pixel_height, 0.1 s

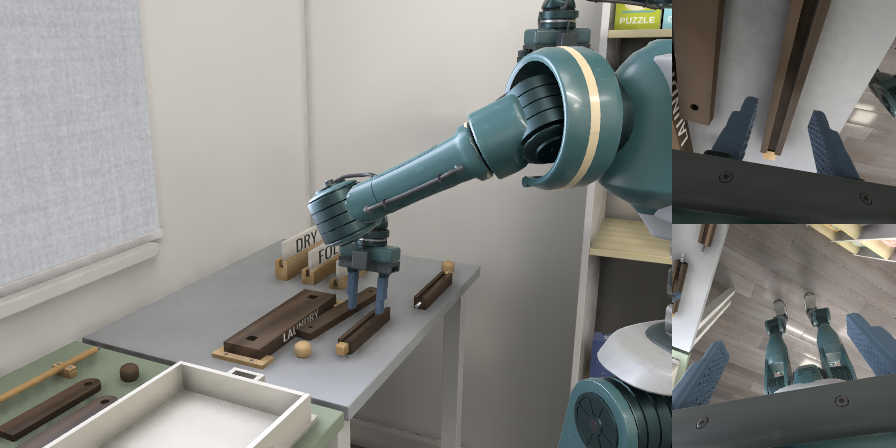R 405 104 1257, 0 100 0, 98 0 22, 110. L 50 497 1207, -9 99 -14, 88 1 -48, 48. Base. Camera 560, 0 26 96, 100 2 0

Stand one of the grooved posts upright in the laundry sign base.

R552095457 L360305068478500512500 B500500500
